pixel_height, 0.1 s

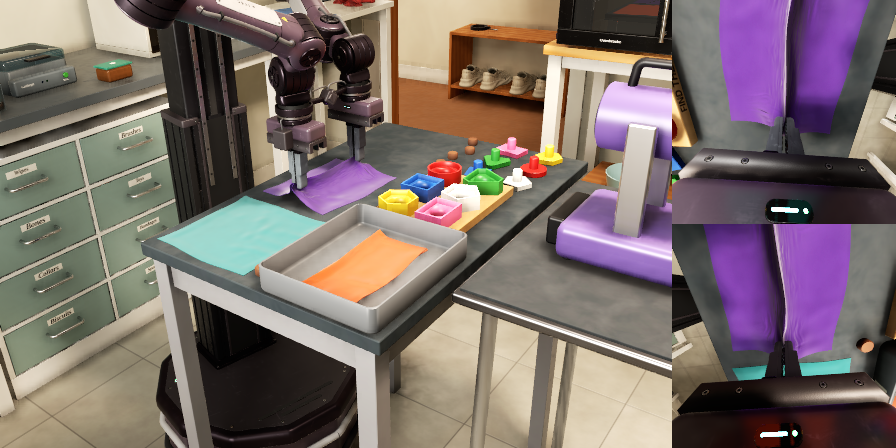R -96 529 1240, 0 100 0, 76 0 -65, 2. L 18 529 1370, 0 100 0, -75 0 66, 4. Base. Camera 570, -2 45 89, 100 5 0

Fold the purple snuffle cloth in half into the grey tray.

R298170061500500500498 L356143061500500500496 B500500500
